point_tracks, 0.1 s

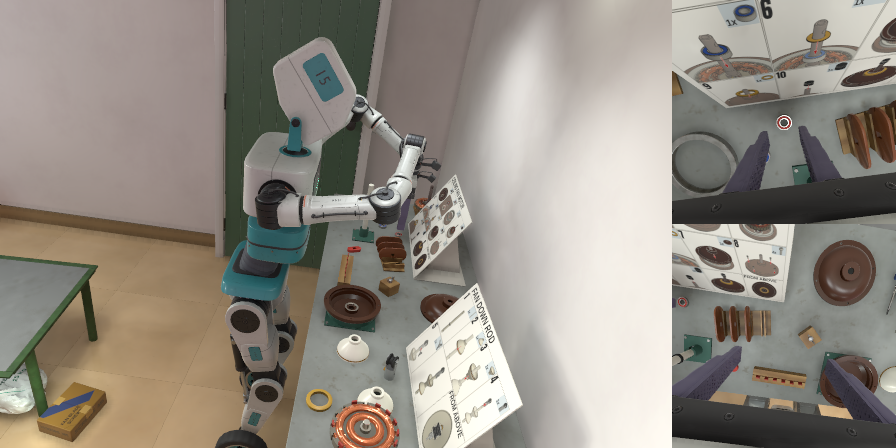R 218 -26 1690, -11 87 48, -8 48 -88, 128. L 271 -28 2054, -12 87 48, -8 48 -88, 46. Base. Camera 1024, 11 -87 -48
0: (405.6, 183.4, 1.632)
1: (398.5, 205.7, 1.754)
2: (400.0, 226.0, 1.625)
10: (406.2, 190.0, 1.996)
11: (401.1, 220.0, 2.025)
12: (400.5, 212.6, 2.083)
base: (0.000, 0.000, 0.000)

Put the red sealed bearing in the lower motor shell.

0: (405.7, 183.4, 1.632)
1: (398.5, 205.8, 1.754)
2: (400.0, 226.0, 1.625)
10: (405.8, 191.5, 1.999)
11: (400.9, 221.4, 2.028)
12: (400.3, 214.0, 2.086)
